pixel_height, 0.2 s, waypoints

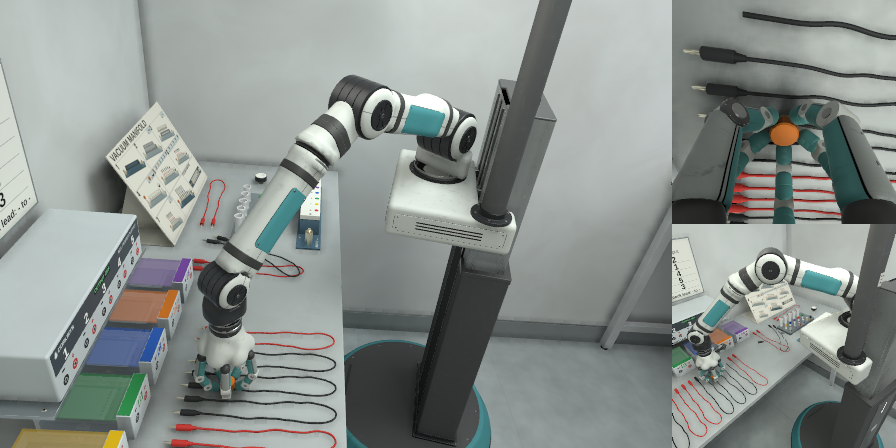R -143 817 673, 0 100 0, 69 0 -72, 29, tips 0 -22 146, 22 -7 147, 13 19 147, -13 18 147, -23 -7 147. Base. Camera 843, 5 53 84, 100 -9 0

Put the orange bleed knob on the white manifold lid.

R226380026500500500483t500504500i495501500m497496500r503497500l505501500 B500500500
